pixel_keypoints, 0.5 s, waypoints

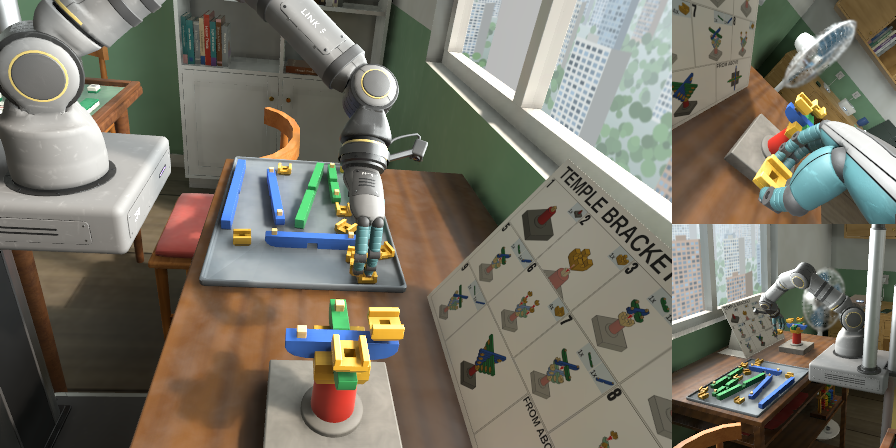R 35 45 611, -10 90 43, -3 43 -90, 28, tips 13 19 104, 20 60 106, 5 59 105. Base. Camera 493, 10 -86 -51

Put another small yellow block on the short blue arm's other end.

R500400251490555269487579278t501511498i499495499m500495499 B500500500
